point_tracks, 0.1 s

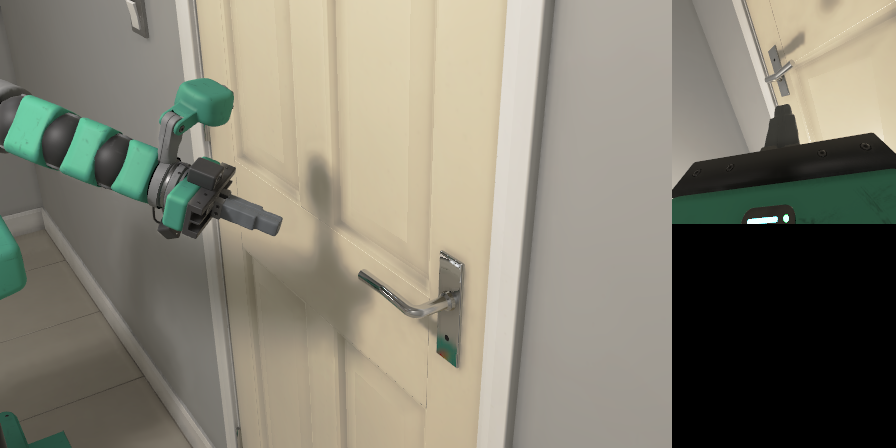R -82 0 993, 93 37 -6, 26 -51 82, 0. Camera 1542, -3 -89 -45
0: (181.8, 187.8, 1.000)
1: (267.1, 227.0, 0.984)
2: (272.3, 218.8, 1.001)

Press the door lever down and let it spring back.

0: (188.0, 196.4, 0.990)
1: (275.7, 232.2, 0.973)
2: (280.5, 224.0, 0.990)
